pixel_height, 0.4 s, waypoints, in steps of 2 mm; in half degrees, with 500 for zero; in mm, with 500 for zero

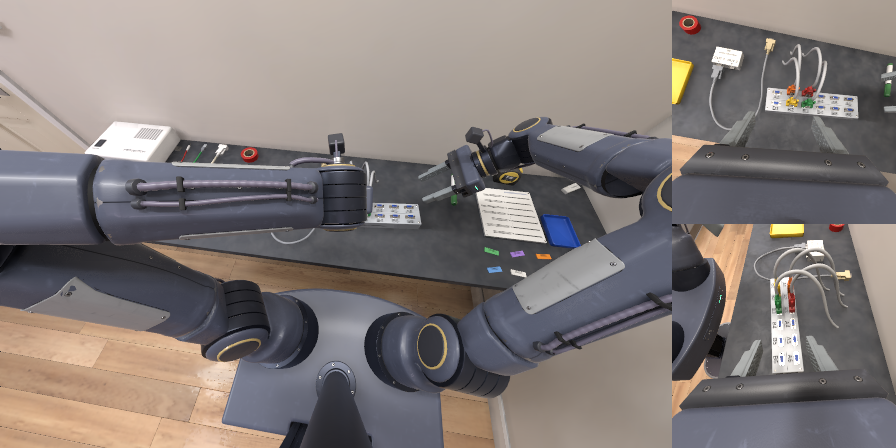R 238 469 373, -71 71 3, 4 -1 100, 62. L 11 409 291, 3 82 57, 100 -1 -4, 81. Camera 1433, 0 87 49, 100 0 0

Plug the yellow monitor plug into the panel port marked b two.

R427186484500500500547 L339198513500500500529
